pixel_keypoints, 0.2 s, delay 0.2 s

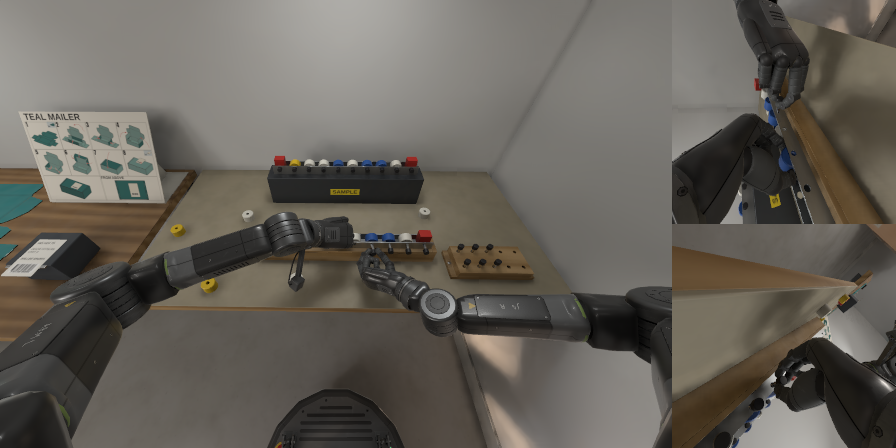R 102 80 637, -3 -69 73, -91 32 26, 6, tips 14 37 123, 23 58 124, 6 58 125, -10 43 55, -22 41 51. L 4 40 661, 0 2 100, -100 0 0, 18, tips 15 -23 124, 15 -66 125, 7 -45 63, -10 -43 56, -22 -42 51. Base. Head 0 45. Camera 586, 0 -68 -73

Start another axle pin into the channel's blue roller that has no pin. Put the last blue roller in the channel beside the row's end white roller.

R545598510541538510534541507t501516495i499492498m500491496r500500500l500500500 L501523499497520500505520500t502480495i503518495m500501500r500501500l501500500 B500500500
